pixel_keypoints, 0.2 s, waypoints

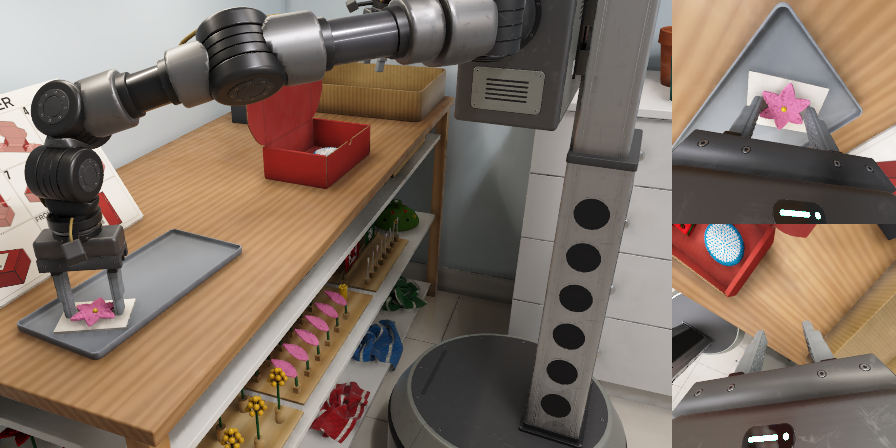R 93 -404 1554, -17 84 51, -49 -53 70, 50. L -353 121 905, 1 90 44, -100 5 -8, 59. Base. Camera 1283, -1 -90 -44

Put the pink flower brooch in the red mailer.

L241493492234606493282602492 B500500500
